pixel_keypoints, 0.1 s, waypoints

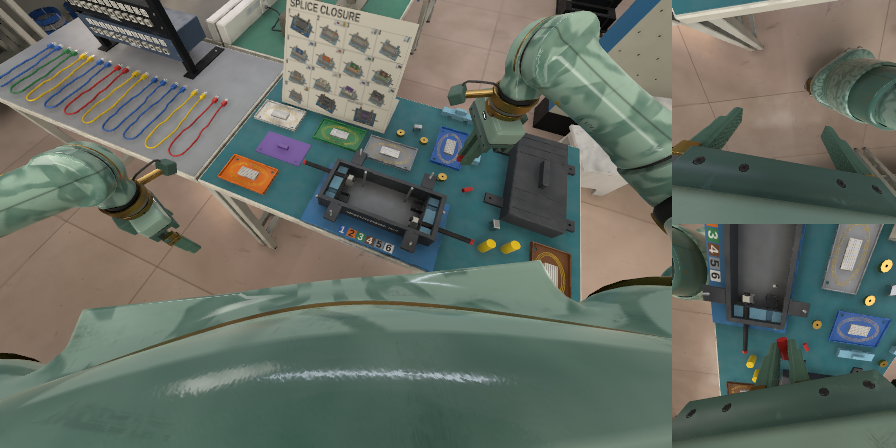R 289 -151 496, 0 40 92, 1 -92 40, 12. L -354 14 505, 1 40 92, 72 63 -28, 110. Base. Camera 614, 0 -40 -92

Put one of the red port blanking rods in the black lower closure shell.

R631335535603407532602397522 L301470502359536502329481501 B500500500
